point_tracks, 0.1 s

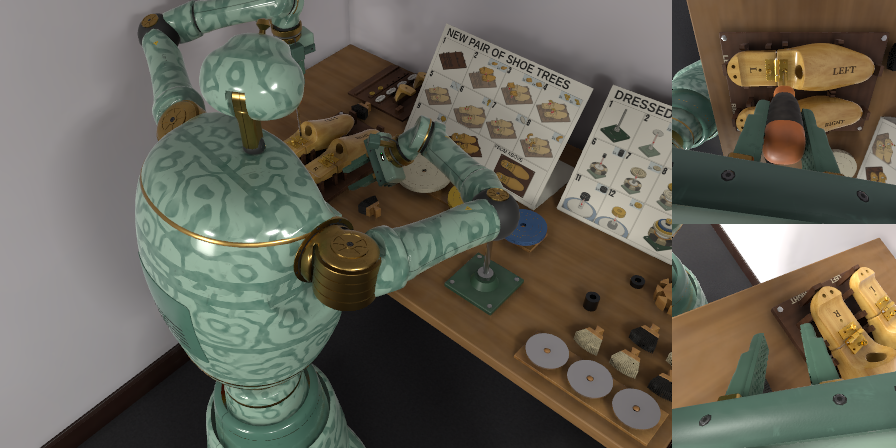R 36 -105 1549, -74 37 56, -30 -93 22, 33. L -100 -337 1617, 7 70 71, 84 -42 33, 29. Base. Camera 1982, -6 -71 -71
0: (392.4, 154.0, 1.481)
1: (354.5, 187.3, 1.543)
2: (347.5, 166.1, 1.555)
10: (286.7, 35.7, 1.532)
11: (301.5, 77.5, 1.625)
12: (283.7, 84.7, 1.609)
base: (0.000, 0.000, 0.000)

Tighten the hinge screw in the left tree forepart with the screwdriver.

0: (392.3, 154.0, 1.481)
1: (354.4, 187.2, 1.543)
2: (347.4, 166.1, 1.555)
10: (287.0, 35.3, 1.531)
11: (296.9, 76.6, 1.628)
12: (288.3, 85.1, 1.604)
